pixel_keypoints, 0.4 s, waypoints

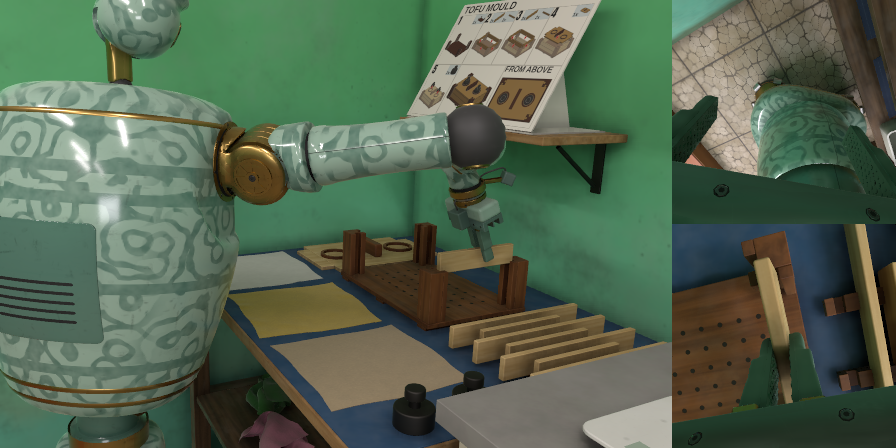R 294 58 1285, 31 87 38, 45 21 -87, 11. L -460 244 1411, -3 97 23, 97 8 -22, 110. Base. Camera 1307, 2 -97 -23

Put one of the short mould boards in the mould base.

R631492507641568503648573511 L287587500 B500500500
